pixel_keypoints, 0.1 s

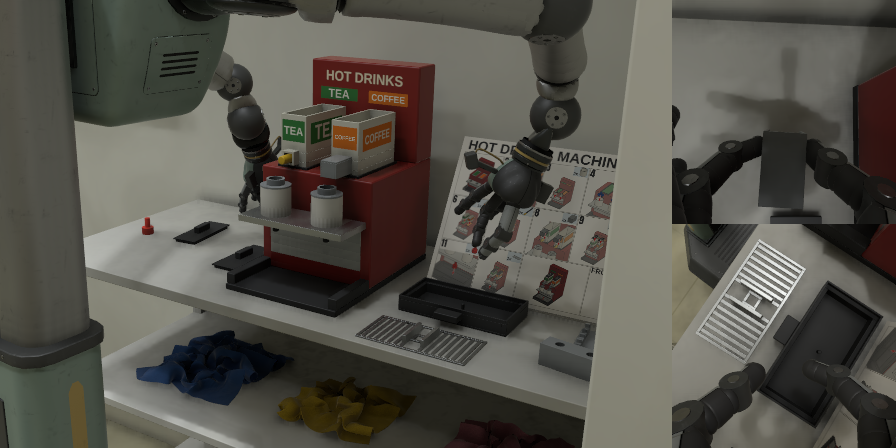R 238 31 1321, -43 85 31, -8 -37 92, 28, tips 0 -24 144, 23 102 129, 0 22 146, -23 103 129. L -125 -32 1771, 23 75 62, 83 18 -53, 25, tips 0 22 144, 23 -84 142, 0 -21 146, -23 -85 141. Base. Camera 576, 2 -95 -30

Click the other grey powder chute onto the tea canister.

R680432500648537498641518501t500500500i500500500m500500500r500500500 L420380479441449482430446478t500466482i500505503m500549466r500505503 B500500500
